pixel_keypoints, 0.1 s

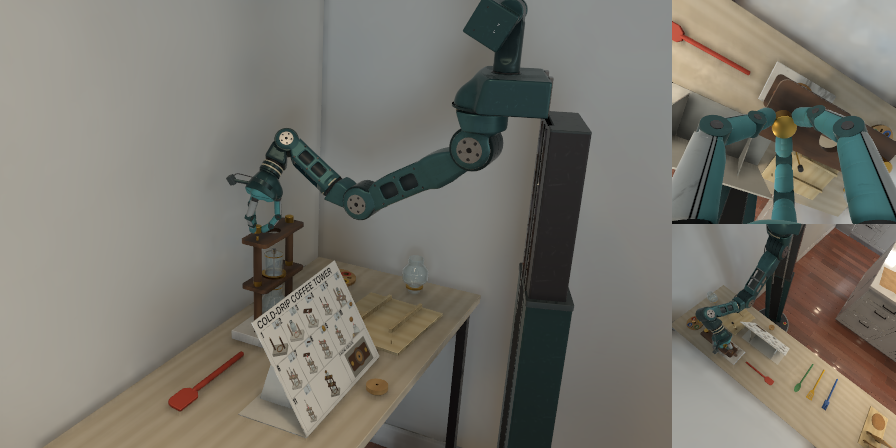R -215 5 2065, -22 89 41, 47 -27 84, 20, tips 0 -18 152, 16 9 152, -16 9 152. Base. Camera 1094, 3 -94 -35

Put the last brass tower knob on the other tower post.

R429445502419506504424502499t500511495i488491493m510490494 B500500500
